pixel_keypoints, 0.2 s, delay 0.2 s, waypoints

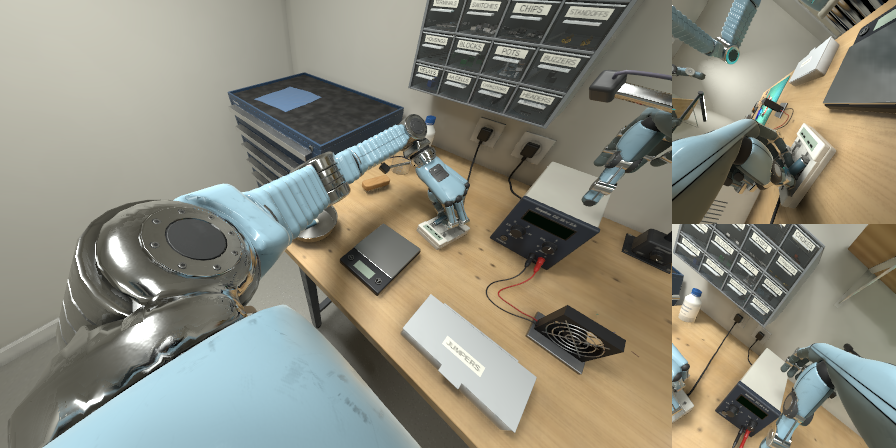R 414 -74 348, 0 67 75, 73 -51 45, 108, tips 16 23 126, 25 155 127, 7 155 127, -11 156 122, -28 156 103. L 299 -19 612, 31 53 79, -46 -65 61, 9, tips 16 -74 126, 26 -99 127, 7 -99 127, -10 -65 58, -22 -63 51. Camera 485, 0 -66 -75

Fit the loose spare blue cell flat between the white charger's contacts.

R853300499 L611443497602479505614494489t500507500i500489500m500488500r500501506l501502504
